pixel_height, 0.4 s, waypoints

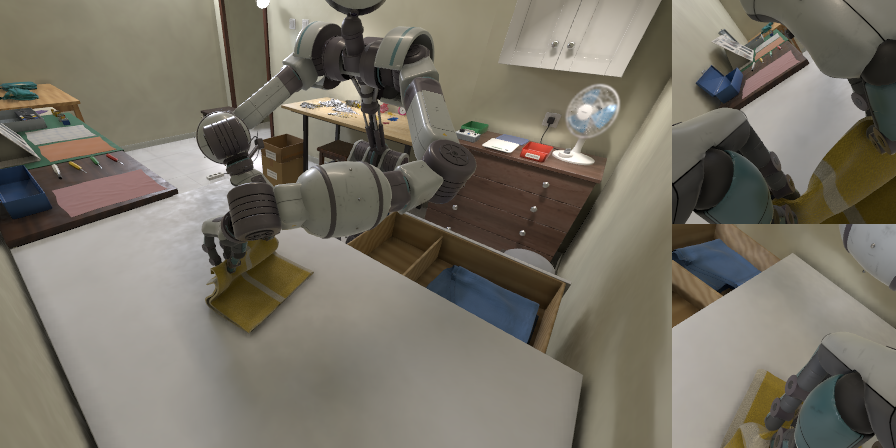R -155 468 660, -8 99 7, 80 11 -59, 0, tips 19 44 153, 34 60 154, 5 61 154. L -231 482 545, -11 99 7, 80 13 -58, 0, tips 19 -43 153, 31 -62 155, 5 -64 155. Base. Camera 736, 3 55 83, 100 -5 0

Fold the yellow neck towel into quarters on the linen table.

R269231266501500501500t505526491i495484493m501492496 L228262252500500502500t506471490i498519492m501510495 B500500500
